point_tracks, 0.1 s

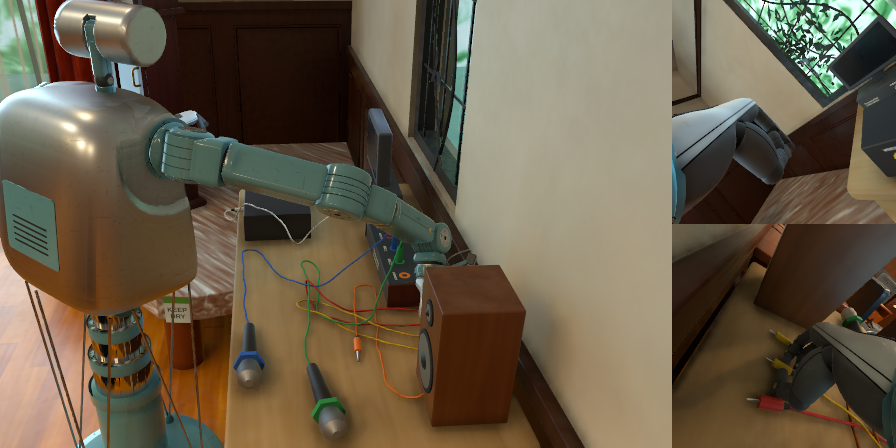R 217 253 1407, 13 90 43, -27 44 -86, 0, tips 18 36 105, 20 56 107, 6 43 68. L -383 -252 1939, 51 47 71, -59 80 -11, 0, tips 21 -44 80, 17 -47 124, 6 -44 75. Base. Camera 862, 1 -89 -46
0: (432.7, 293.4, 1.356)
1: (437.1, 338.3, 1.416)
2: (435.9, 343.9, 1.399)
3: (0.018, 0.036, 0.105)
4: (0.020, 0.056, 0.107)
5: (0.006, 0.043, 0.068)
10: (177.2, 113.5, 1.853)
11: (203.1, 140.3, 1.938)
12: (207.2, 134.9, 1.940)
13: (0.021, -0.044, 0.080)
14: (0.017, -0.047, 0.124)
15: (0.006, -0.044, 0.075)
base: (0.000, 0.000, 0.000)

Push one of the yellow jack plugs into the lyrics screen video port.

0: (432.7, 289.5, 1.351)
1: (437.1, 334.7, 1.411)
2: (435.9, 340.2, 1.394)
3: (0.021, 0.053, 0.095)
4: (0.023, 0.040, 0.097)
5: (0.006, 0.043, 0.066)
10: (177.2, 113.5, 1.853)
11: (203.1, 140.3, 1.938)
12: (207.2, 135.0, 1.940)
14: (0.017, -0.048, 0.125)
